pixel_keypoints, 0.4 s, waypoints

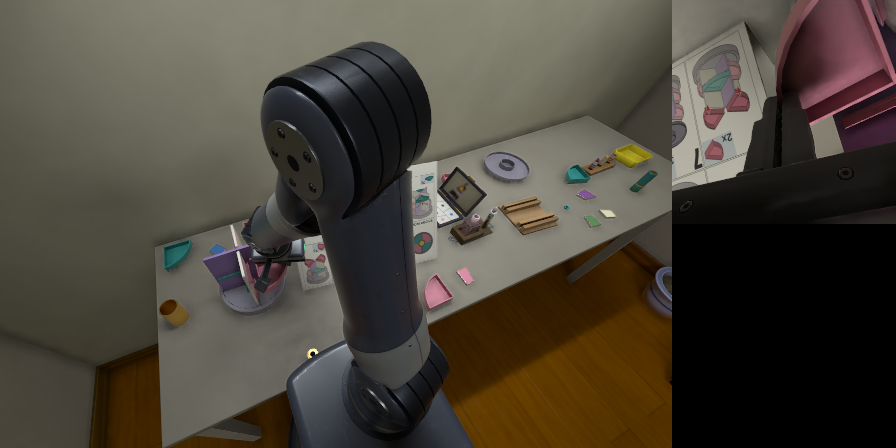R -126 94 715, -1 38 93, -100 6 -3, 2. Base. Camera 760, 0 -62 -78

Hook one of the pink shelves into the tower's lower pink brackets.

R438540538450560532444561533 B500500500
